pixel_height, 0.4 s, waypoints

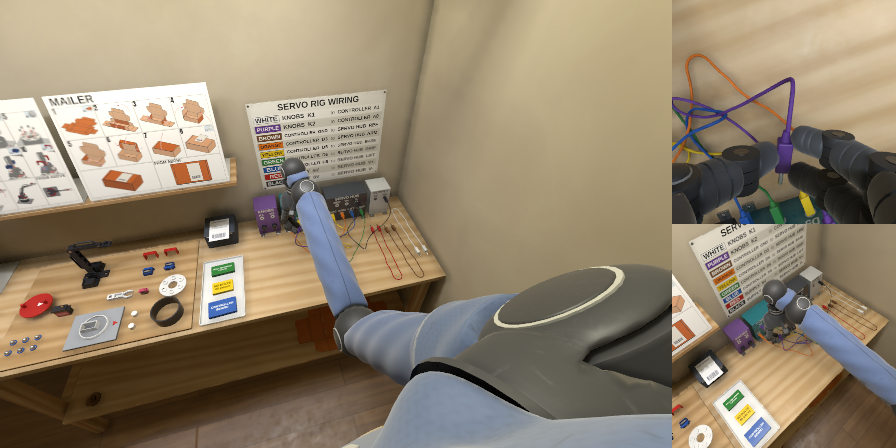R -137 810 788, -1 100 2, -99 -1 17, 7, tips 0 -15 175, 15 15 178, -15 14 177. Base. Head -34 45. Camera 944, 0 71 70, 100 0 0

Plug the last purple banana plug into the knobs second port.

R276223125499452500493t500508497i500493497m500494498 E501500
